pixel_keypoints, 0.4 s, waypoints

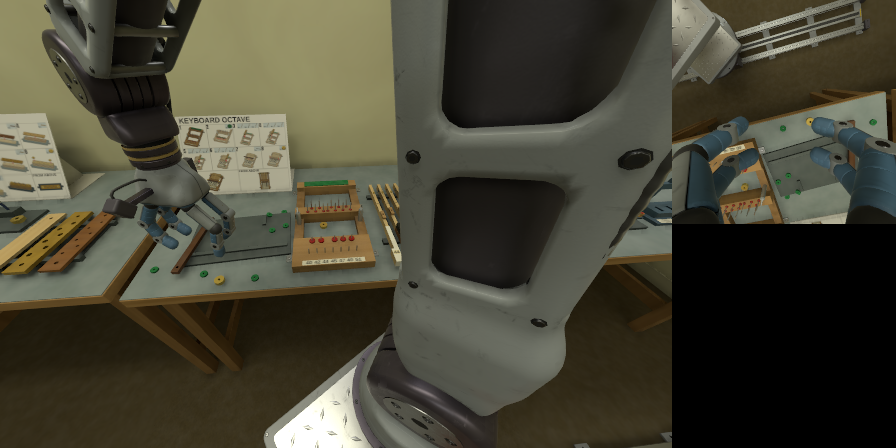R -248 29 407, 0 78 62, -99 -9 11, 68, tips 18 -47 147, 18 37 139, -18 37 139, -18 -37 139. Base. Head -35 43. Camera 542, 0 -74 -68

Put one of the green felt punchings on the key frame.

R369419720398501672378490688t500515484i500485492m500485492r500515492 B500500500
